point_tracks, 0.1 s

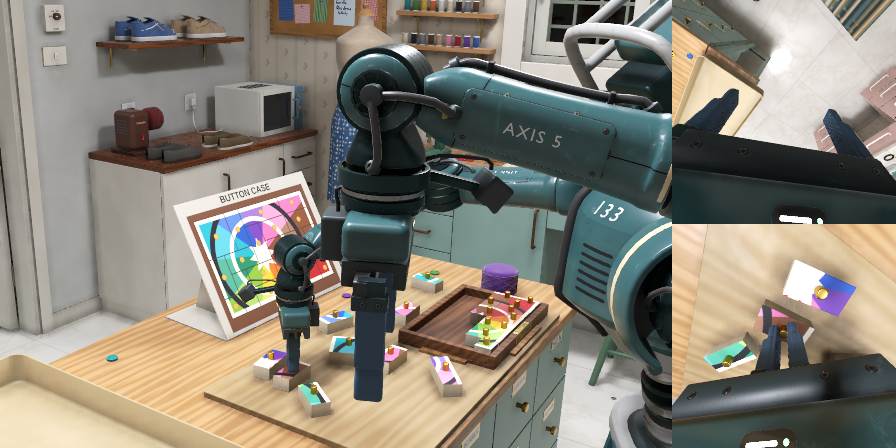R -79 253 1401, -3 95 30, -15 -30 94, 10. L 33 100 622, -2 96 30, -14 29 -95, 110. Base. Camera 1569, 2 -95 -30
0: (292.9, 300.8, 1.366)
1: (292.7, 365.6, 1.387)
2: (291.1, 357.8, 1.415)
10: (381.3, 204.1, 0.587)
11: (366.8, 386.3, 0.561)
12: (382.3, 314.6, 0.684)
base: (0.000, 0.000, 0.000)

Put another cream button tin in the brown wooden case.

0: (292.8, 297.1, 1.364)
1: (292.4, 360.8, 1.390)
2: (291.4, 355.7, 1.408)
